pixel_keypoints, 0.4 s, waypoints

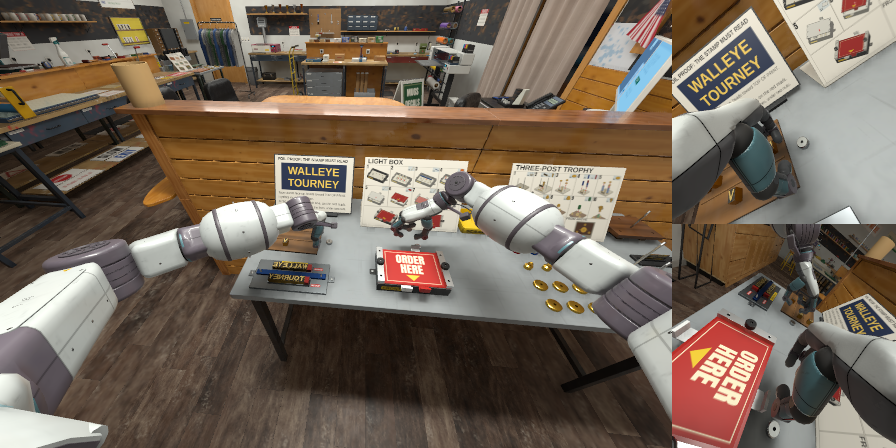R 271 50 842, -3 75 66, -98 -14 11, 20, tips 24 30 134, 26 87 135, 9 54 92. L -66 57 890, 1 74 68, -13 67 -73, 20, tips 24 -30 133, 25 -87 135, 8 -55 93. Base. Head 7 42. Camera 688, 0 -74 -67

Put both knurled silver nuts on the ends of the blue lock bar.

R592488553586523547578520552t500499500i500500500m500500499 L490487532490526526491512534t500500500i500500500m500500500 B500500500
